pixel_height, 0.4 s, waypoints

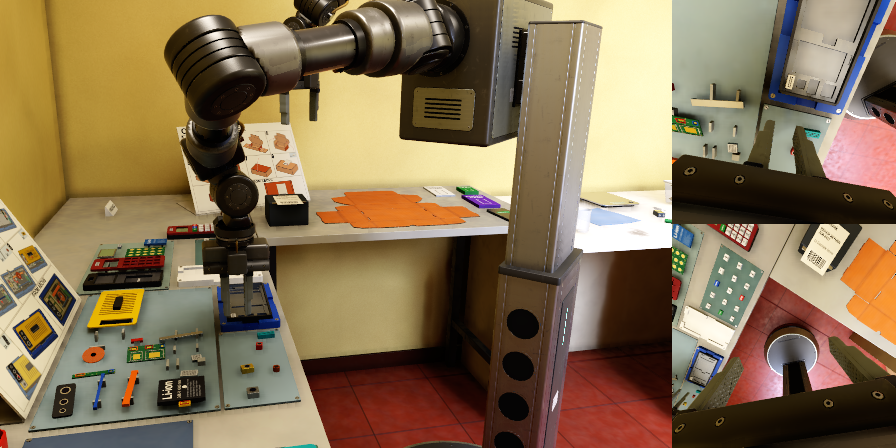R -90 141 1510, 0 100 0, 54 0 84, 110. L -167 421 954, 0 100 0, 97 0 23, 25. Base. Camera 476, 0 27 96, 100 -2 0

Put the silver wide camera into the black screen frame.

R299117335500500500500 L248353052500499500500 B500500500
